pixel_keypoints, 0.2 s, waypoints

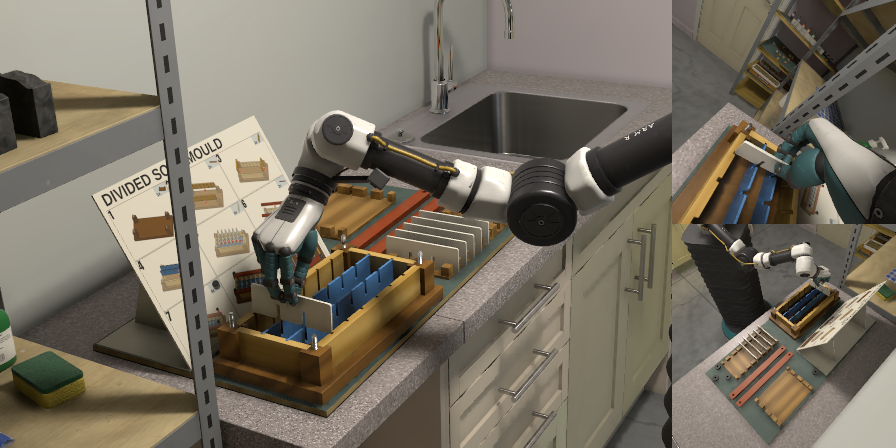R -64 100 1529, -3 94 34, -58 26 -77, 0, tips 14 39 124, 23 52 125, 6 54 125, -10 43 56, -22 42 51. Base. Camera 815, -6 -92 -39

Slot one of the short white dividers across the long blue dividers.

R456491502460605502451611502t502515495i498491496m499493497r500500500l501499501 B500501500
